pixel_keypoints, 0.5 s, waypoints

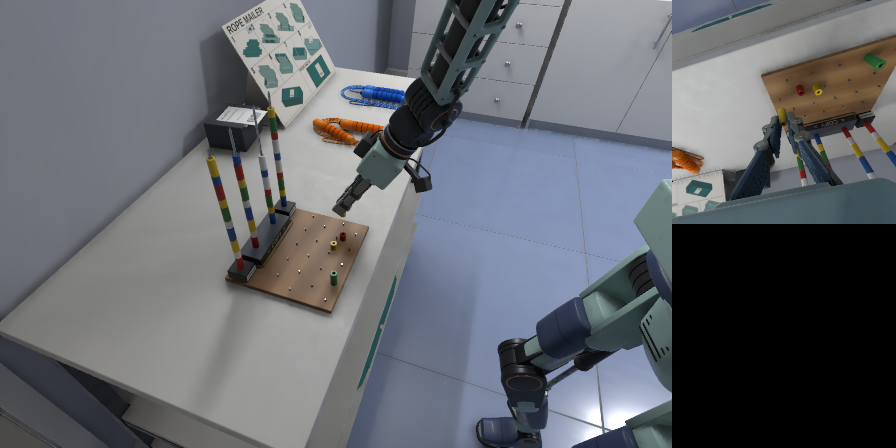R 16 -42 796, -46 50 73, -35 65 -67, 12. Camera 1379, -1 -72 -70

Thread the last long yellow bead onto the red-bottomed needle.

R521346367491409381485421383
